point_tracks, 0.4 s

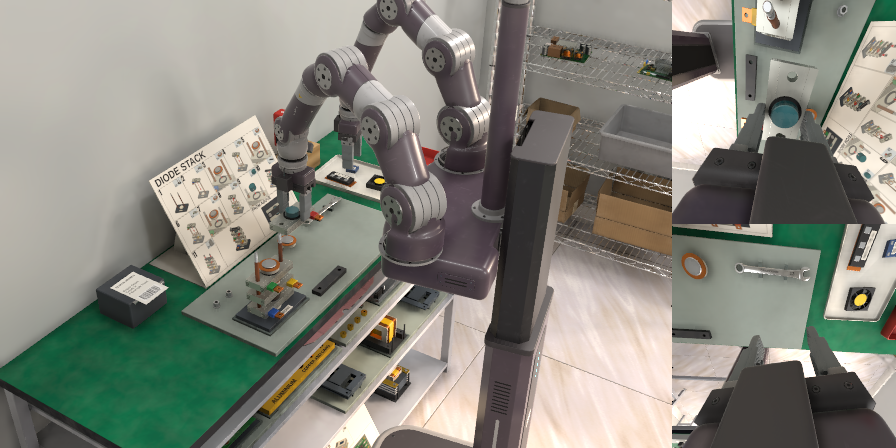R 42 -176 2302, 0 83 56, 30 -53 79, 63. L -100 -31 2088, 1 84 54, -84 -29 46, 51. Base. Camera 1324, 0 -83 -55
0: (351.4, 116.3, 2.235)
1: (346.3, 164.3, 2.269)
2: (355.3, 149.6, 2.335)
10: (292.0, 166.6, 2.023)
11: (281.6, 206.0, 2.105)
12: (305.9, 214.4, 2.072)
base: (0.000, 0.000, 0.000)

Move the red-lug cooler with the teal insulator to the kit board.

0: (351.4, 116.3, 2.235)
1: (346.4, 164.3, 2.269)
2: (355.3, 149.7, 2.335)
10: (297.4, 196.8, 2.095)
11: (288.7, 234.1, 2.175)
12: (308.9, 241.6, 2.147)
